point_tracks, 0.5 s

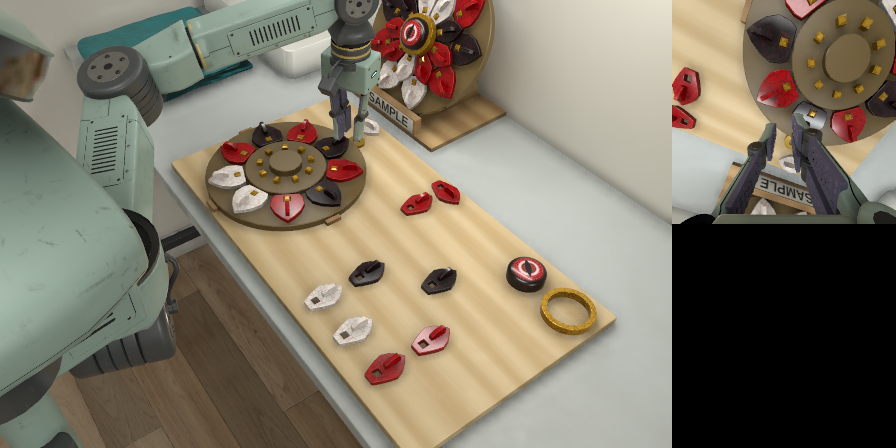R 25 -168 1154, 1 70 71, -86 -35 36, 19. Base. Camera 787, -2 -71 -71
0: (349.8, 66.6, 1.069)
1: (359.4, 130.0, 1.147)
2: (339.8, 123.3, 1.161)
base: (0.000, 0.000, 0.000)

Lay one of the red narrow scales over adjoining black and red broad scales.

0: (417.1, 103.1, 1.004)
1: (419.9, 170.3, 1.078)
2: (404.0, 158.3, 1.100)
